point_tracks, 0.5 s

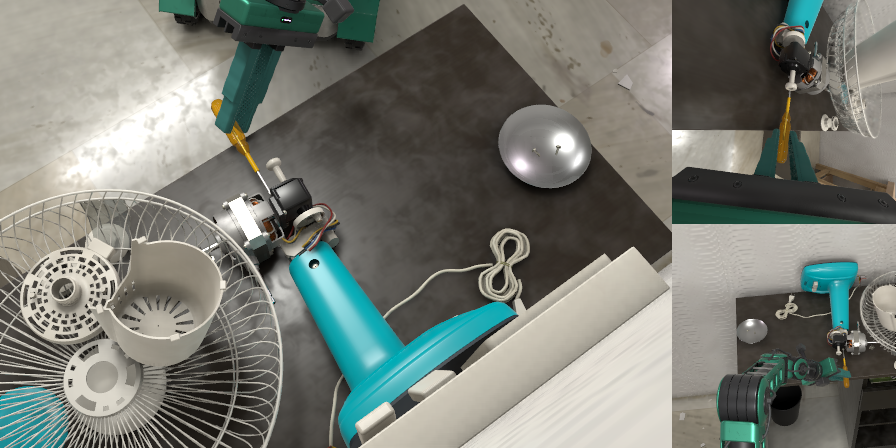R -132 -133 973, -38 81 45, -66 11 -74, 17. Camera 901, 0 -35 -94
0: (264.0, 34.2, 0.919)
1: (243.6, 119.9, 0.987)
2: (221.7, 120.1, 0.959)

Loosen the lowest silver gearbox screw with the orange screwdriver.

0: (294.7, 51.7, 0.984)
1: (239.6, 126.2, 0.989)
2: (232.8, 118.2, 0.962)
